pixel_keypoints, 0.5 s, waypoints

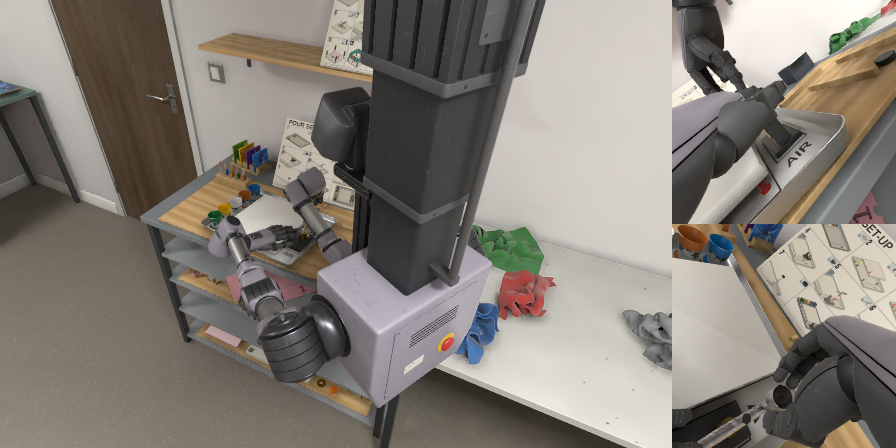R -100 -43 1519, -2 79 61, -6 -61 79, 31, tips 14 24 124, 22 69 125, 5 71 125, -11 40 63, -27 38 57. L -205 107 1474, 34 55 77, -74 66 -15, 30, tips 56 -104 74, 30 -143 97, 5 -154 102, -20 -145 98, -44 -122 85. Base. Camera 1019, 2 -79 -61

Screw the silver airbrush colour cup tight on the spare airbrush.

R471440499477484507466480490t501501500i500500500m500498500r500500502l500500501 L426520503438553502444544502t500500500i500500500m500526521r500500499l500500500 B500500500
